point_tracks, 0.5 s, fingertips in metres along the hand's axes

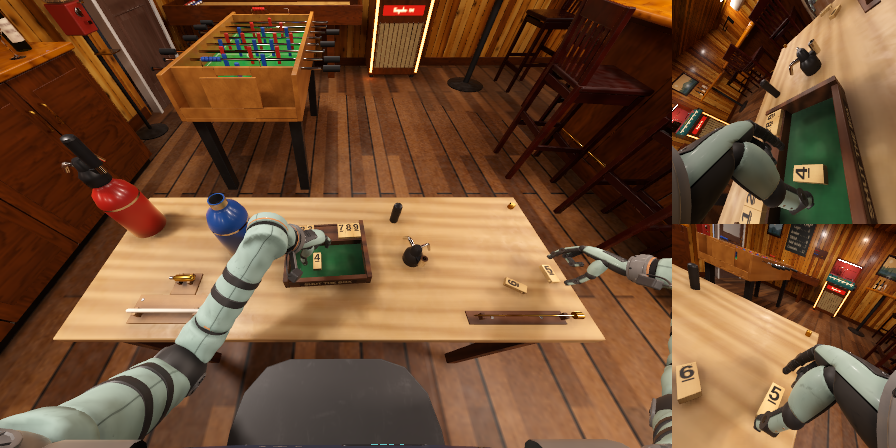R 587 116 584, -42 55 72, 0 -80 61, 41, tips 13 3 105, 13 77 106, 5 37 62. L -52 79 596, -2 57 82, -74 55 -40, 42, tips 13 -2 104, 12 -77 105, 5 -36 62. Base. Head 0 46. Camera 581, 0 -60 -80
0: (621.6, 245.6, 0.498)
1: (567.3, 278.7, 0.566)
2: (552.9, 257.2, 0.603)
3 thumb: (0.013, 0.003, 0.105)
4 index: (0.013, 0.077, 0.106)
5 middle: (0.005, 0.037, 0.062)
10: (312.6, 227.5, 0.498)
11: (306.3, 259.6, 0.584)
12: (324.2, 245.7, 0.609)
13 thumb: (0.013, -0.002, 0.104)
14 index: (0.012, -0.077, 0.105)
15 middle: (0.005, -0.036, 0.062)
base: (0.000, 0.000, 0.000)
head: (-0.001, 0.800)

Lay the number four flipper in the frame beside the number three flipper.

0: (621.3, 245.5, 0.498)
1: (567.1, 278.8, 0.566)
2: (552.6, 257.1, 0.603)
3 thumb: (0.013, 0.002, 0.105)
10: (295.1, 225.9, 0.509)
11: (312.7, 263.1, 0.578)
12: (317.5, 242.9, 0.615)
13 thumb: (0.013, -0.003, 0.104)
14 index: (0.013, -0.076, 0.105)
head: (-0.003, 0.802)
